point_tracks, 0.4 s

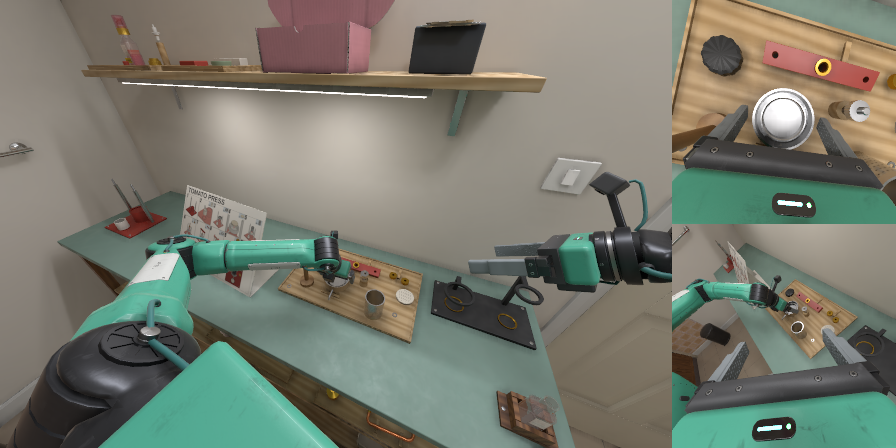R 269 59 387, -59 14 79, 78 -13 61, 110. L 2 183 791, 14 50 85, 94 20 -28, 103. Base. Camera 659, 0 -81 -58
0: (596.4, 255.0, 0.292)
1: (475.9, 266.4, 0.347)
2: (503.0, 249.3, 0.426)
10: (330.3, 263.1, 0.688)
11: (352.4, 279.7, 0.774)
12: (319.7, 270.4, 0.808)
base: (0.000, 0.000, 0.000)

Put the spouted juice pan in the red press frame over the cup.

10: (330.3, 266.3, 0.698)
11: (352.2, 282.4, 0.784)
12: (319.9, 273.1, 0.818)
